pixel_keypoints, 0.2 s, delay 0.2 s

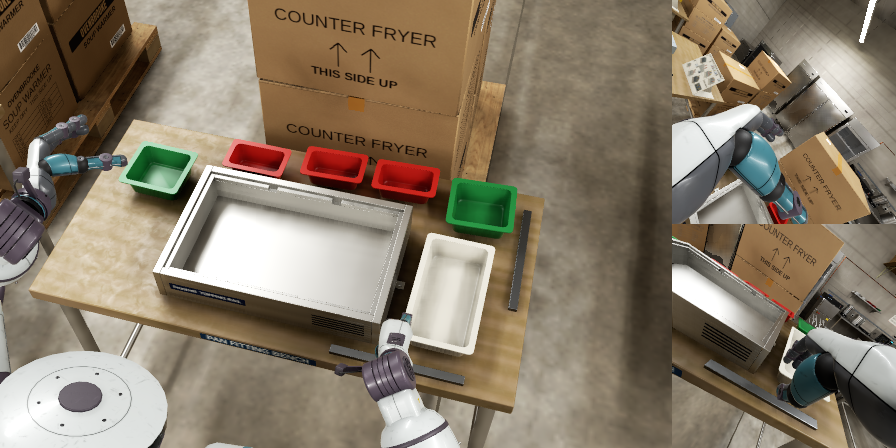R 125 292 1748, 6 47 88, 26 -86 44, 48, tips 22 52 152, 30 121 155, 6 121 155. L -437 -149 1435, 75 -38 55, 66 53 -53, 119, tips 21 13 152, 30 -130 154, 6 -130 154. Base. Camera 1678, -2 -62 -78

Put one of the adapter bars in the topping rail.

R556672514552718514559679512t500500500i500500500m500500500 L200410500
